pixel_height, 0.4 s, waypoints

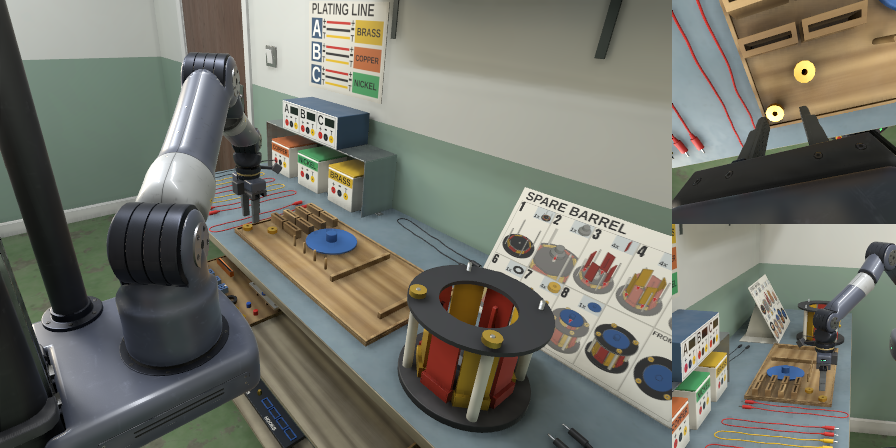R -231 540 1121, 0 100 0, 65 0 -76, 45. Base. Camera 605, 2 45 89, 100 -4 0

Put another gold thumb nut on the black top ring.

R248217049501492500500 B500500500
